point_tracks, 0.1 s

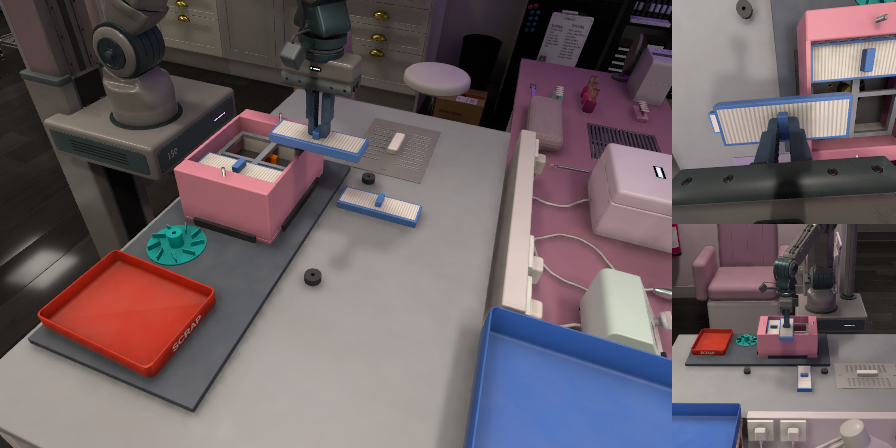R -27 -157 717, -6 75 66, -94 -27 23, 11. Base. Camera 1399, 5 -76 -65
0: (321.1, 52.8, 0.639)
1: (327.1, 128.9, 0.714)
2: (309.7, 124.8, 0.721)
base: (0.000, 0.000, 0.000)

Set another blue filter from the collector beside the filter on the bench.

0: (351.7, 63.0, 0.631)
1: (351.8, 138.3, 0.707)
2: (340.1, 135.5, 0.711)
